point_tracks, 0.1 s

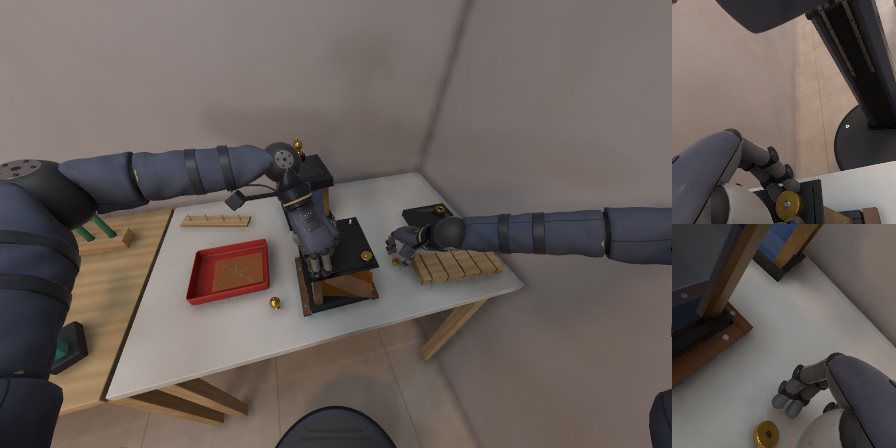R 186 97 683, -1 71 71, -45 -63 63, 37, tips 15 21 124, 24 73 125, 6 73 125, -9 40 66, -21 39 60. L -48 91 491, 0 71 71, -61 -56 56, 18, tips 14 -31 124, 24 -63 126, 6 -64 125, -10 -43 56, -22 -41 51. Base. Head 0 45. Camera 589, 0 -71 -71
0: (406.2, 227.8, 0.598)
1: (403.2, 262.5, 0.665)
2: (391.3, 248.7, 0.701)
3: (0.015, 0.021, 0.124)
4: (0.024, 0.073, 0.125)
5: (0.006, 0.073, 0.125)
6: (-0.009, 0.040, 0.066)
7: (-0.021, 0.039, 0.060)
10: (307.6, 226.2, 0.406)
11: (307.9, 259.3, 0.502)
12: (317.6, 271.0, 0.480)
13: (0.014, -0.031, 0.124)
14: (0.024, -0.063, 0.126)
15: (0.006, -0.064, 0.125)
16: (-0.010, -0.043, 0.056)
17: (-0.022, -0.041, 0.051)
base: (0.000, 0.000, 0.000)
head: (0.001, 0.782)

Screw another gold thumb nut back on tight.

0: (406.2, 227.8, 0.598)
1: (403.2, 262.6, 0.665)
2: (391.3, 248.8, 0.701)
3: (0.015, 0.020, 0.124)
5: (0.007, 0.073, 0.125)
7: (-0.021, 0.039, 0.059)
10: (308.2, 226.3, 0.406)
11: (312.0, 260.6, 0.499)
12: (313.3, 269.6, 0.483)
13: (0.014, -0.039, 0.122)
14: (0.023, -0.058, 0.124)
15: (0.006, -0.060, 0.123)
16: (-0.011, -0.042, 0.057)
